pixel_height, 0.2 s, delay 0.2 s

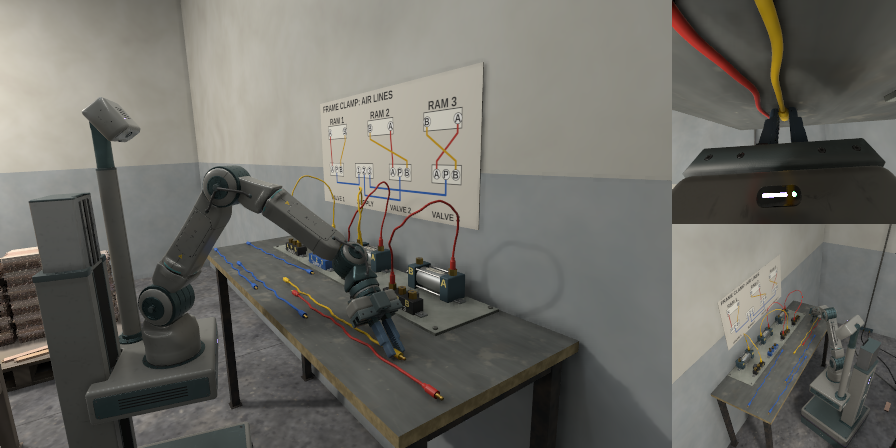R 103 414 722, 37 69 -62, 86 0 51, 14. Base. Camera 429, -1 20 98, 100 4 0

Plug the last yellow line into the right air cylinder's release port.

R388326051506504494486 B500500500
